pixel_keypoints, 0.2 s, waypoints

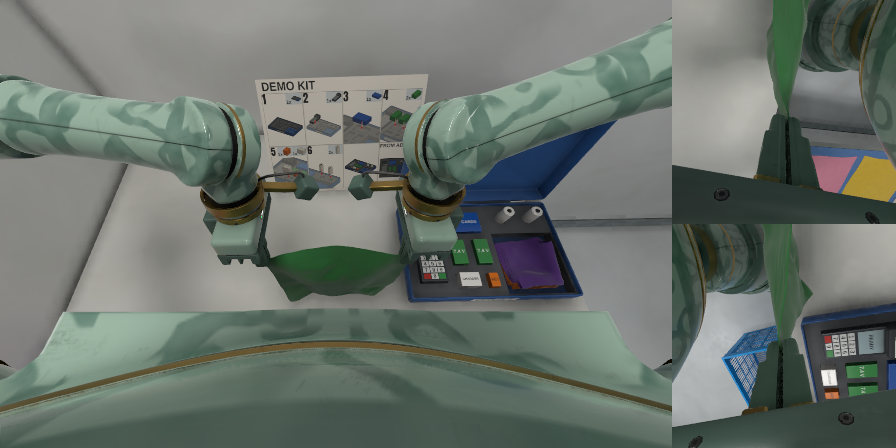R 114 49 422, 0 62 78, -2 -78 62, 2. L -118 53 418, 1 62 78, 2 78 -62, 1. Base. Head 0 63. Camera 672, 0 -45 -89

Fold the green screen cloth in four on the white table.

R589470500571554502569540495 L404474506424558504426545498 B500500500
